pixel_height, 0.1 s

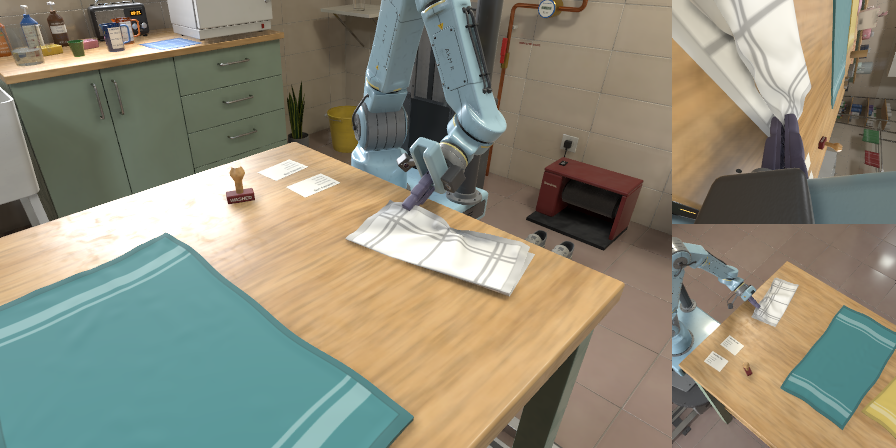R 120 390 704, -65 51 -57, -39 -86 -33, 1. Base. Camera 415, -1 52 86, 100 2 0

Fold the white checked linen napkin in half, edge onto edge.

R408198037495498505499 B500500500
